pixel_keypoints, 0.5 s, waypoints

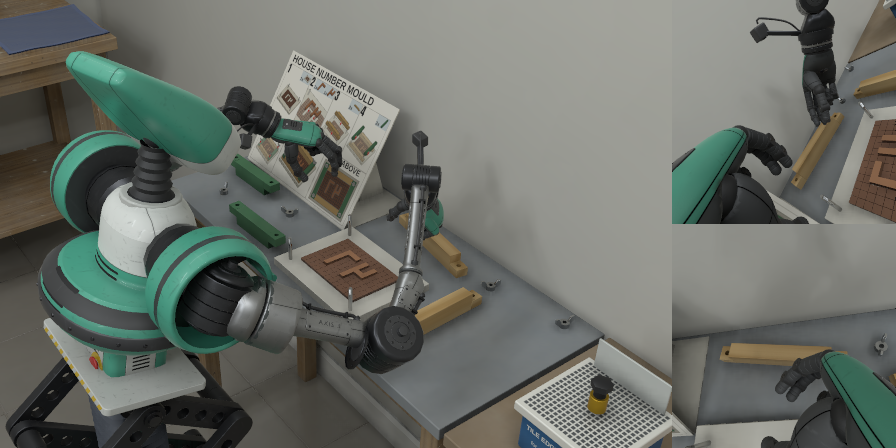R 141 -7 1796, -54 33 77, 84 24 48, 45, tips 15 17 124, 24 77 125, 6 77 125, -10 41 66, -21 39 60. L -36 -109 1819, 34 74 58, -94 23 25, 52, tips 15 -13 125, 24 -80 126, 7 -80 125, -10 -40 66, -21 -39 60. Base. Camera 1089, 0 -84 -55

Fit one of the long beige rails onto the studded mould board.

R604439537579496541606486533t500500500i500500500r500500500l500500500 L462353500465429500499415500t500500500i500500500m500500500r500500500l500500500 B500500500
